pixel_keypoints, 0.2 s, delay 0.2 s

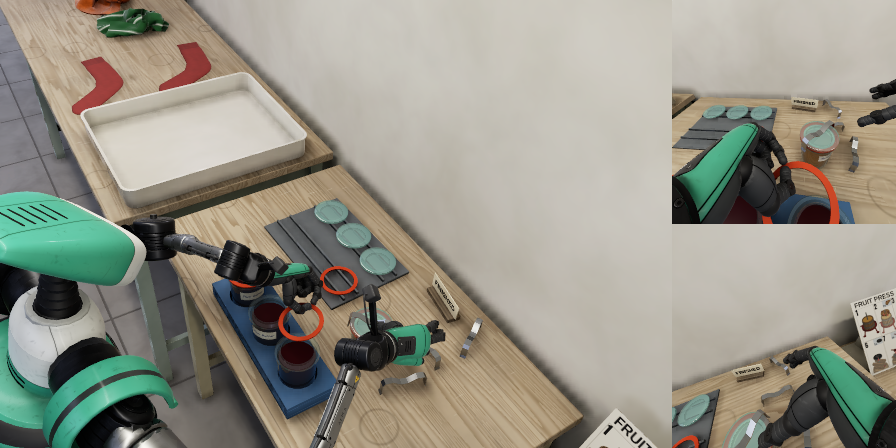R 140 205 1257, -1 -3 100, 100 5 1, 96, tips 15 -12 123, 24 105 124, 7 107 125, -10 40 66, -21 39 60. L -49 175 1330, 41 84 36, -56 54 -63, 0, tips 18 -35 107, 19 -53 108, 7 -44 67, -10 -42 60, -21 -41 54. Base. Camera 1186, 5 -74 -68

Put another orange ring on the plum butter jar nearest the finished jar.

R577670500t500500500i500500500m500500500r500500500l500500500 L451578486471656482479645485t500496498i500503498m500500500r500500500l500500500 B500500500
